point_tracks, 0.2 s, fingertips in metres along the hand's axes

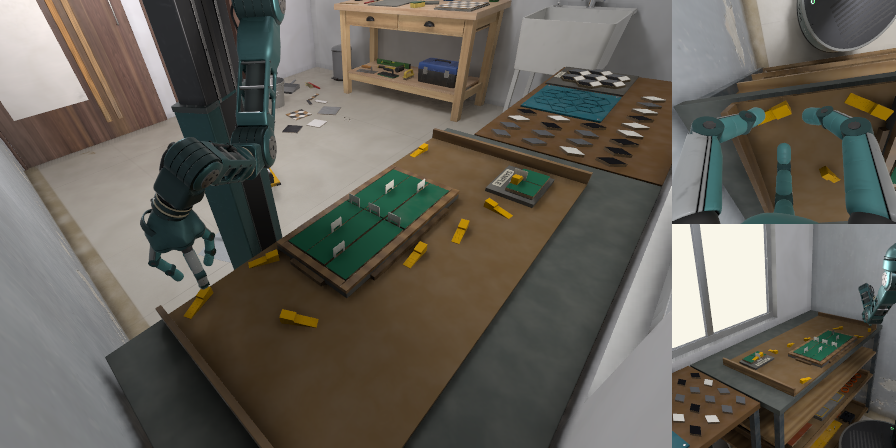R -276 95 670, 7 77 64, 99 -14 7, 51, tips 0 -35 152, 29 17 152, -29 17 152. Base. Camera 563, -7 -77 -64
0: (172.7, 224.6, 0.594)
1: (176.8, 273.7, 0.668)
2: (213.5, 268.4, 0.673)
3 thumb: (0.000, -0.035, 0.152)
4 index: (0.029, 0.017, 0.152)
5 middle: (-0.029, 0.017, 0.152)
base: (0.000, 0.000, 0.000)

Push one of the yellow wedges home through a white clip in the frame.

0: (175.3, 230.3, 0.602)
1: (181.3, 277.8, 0.677)
2: (213.3, 273.3, 0.680)
3 thumb: (0.000, -0.030, 0.152)
4 index: (0.025, 0.015, 0.152)
5 middle: (-0.025, 0.015, 0.152)
